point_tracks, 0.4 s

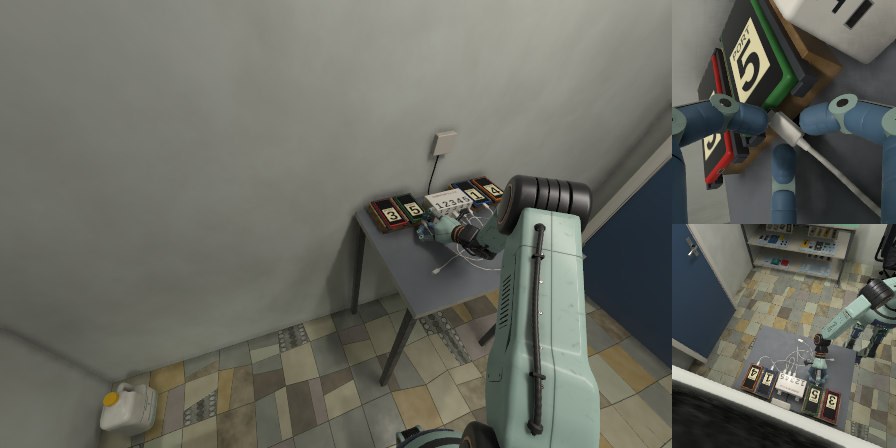R 323 -3 967, -42 -23 88, 21 92 34, 24, tips 0 -20 133, 18 10 133, -17 10 133. Base. Camera 713, 0 -71 -70
0: (449.1, 230.3, 0.861)
1: (422.3, 216.5, 0.959)
2: (423.5, 227.6, 0.974)
3: (0.000, -0.020, 0.133)
4: (0.018, 0.010, 0.133)
5: (-0.017, 0.010, 0.133)
base: (0.000, 0.000, 0.000)

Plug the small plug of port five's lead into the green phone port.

0: (449.1, 231.2, 0.863)
1: (422.4, 217.6, 0.961)
2: (423.3, 227.0, 0.974)
3: (0.000, -0.014, 0.133)
4: (0.013, 0.007, 0.133)
5: (-0.012, 0.008, 0.133)
